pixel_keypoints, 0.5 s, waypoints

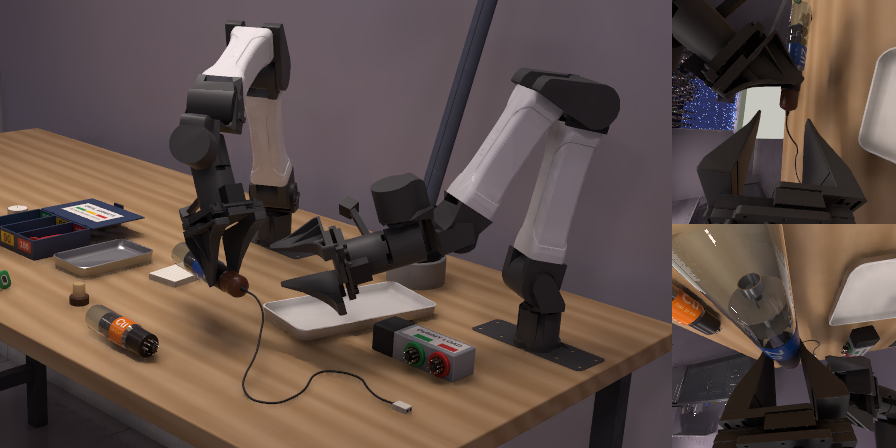R -165 76 1609, 25 96 -15, 80 -11 58, 33. L -74 56 1580, -96 27 -3, 23 87 43, 58. Camera 631, 5 -96 -29

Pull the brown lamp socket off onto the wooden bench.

R366458500372579501398574498 L491552506417622503403549500
